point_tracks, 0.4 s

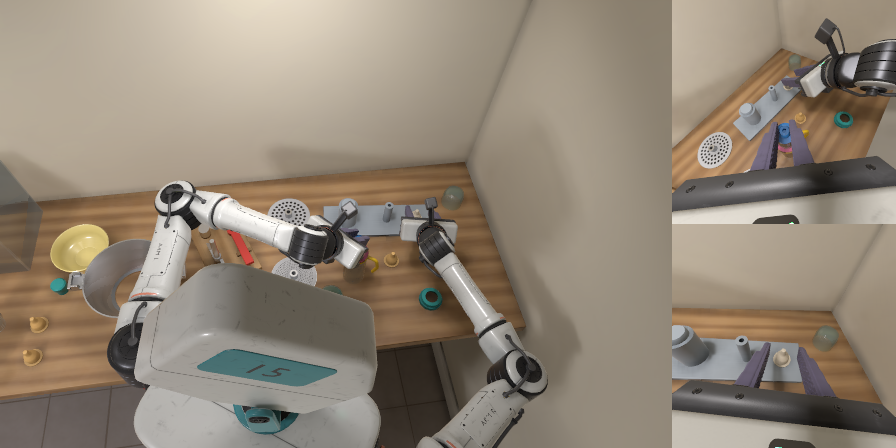R 222 -33 1292, 1 -33 94, 100 6 1, 50. L 52 31 1114, 39 -3 92, 78 54 -32, 20. Base. Camera 1139, 3 -54 -84
0: (425.6, 226.1, 1.179)
1: (405.1, 209.9, 1.292)
2: (431.5, 211.6, 1.292)
10: (337.4, 239.8, 1.004)
11: (364.7, 241.5, 1.108)
12: (351.0, 232.0, 1.120)
base: (0.000, 0.000, 0.000)

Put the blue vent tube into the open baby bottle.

0: (425.6, 226.2, 1.179)
1: (405.2, 210.0, 1.292)
2: (431.5, 211.7, 1.292)
10: (336.9, 246.1, 1.025)
11: (363.3, 246.8, 1.130)
12: (350.8, 238.1, 1.141)
